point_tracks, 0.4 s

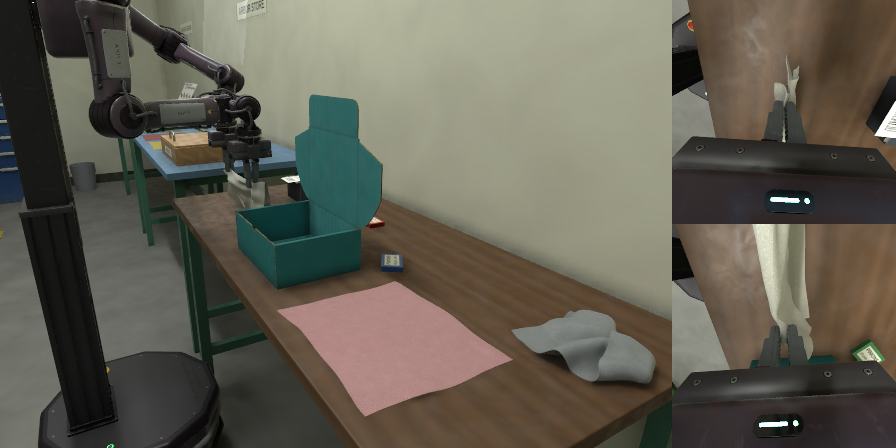R -238 -116 1294, 1 94 33, 87 -16 46, 9. L -347 -183 1485, 1 94 33, 87 -17 46, 3. Base. Camera 446, 0 -94 -33
0: (248.3, 139.8, 1.255)
1: (246.3, 182.8, 1.288)
2: (256.0, 181.6, 1.301)
10: (225.5, 129.5, 1.445)
11: (232.1, 166.4, 1.490)
12: (225.2, 167.2, 1.479)
base: (0.000, 0.000, 0.000)

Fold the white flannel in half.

0: (236.8, 147.3, 1.259)
1: (239.6, 189.6, 1.299)
2: (247.9, 187.7, 1.309)
10: (214.8, 136.3, 1.449)
11: (224.6, 172.1, 1.498)
12: (218.6, 173.3, 1.490)
